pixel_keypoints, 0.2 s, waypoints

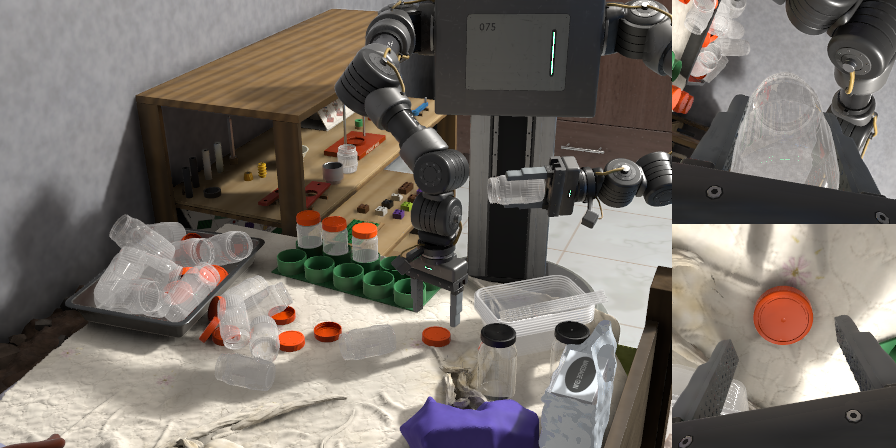R 192 169 1598, 5 90 43, -74 -26 63, 76. L 335 -66 1597, -100 6 -2, -4 -78 -63, 54. Base. Camera 923, -5 -90 -44

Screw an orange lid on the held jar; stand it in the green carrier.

R599562506 L735442500675427502671467498 B500500500
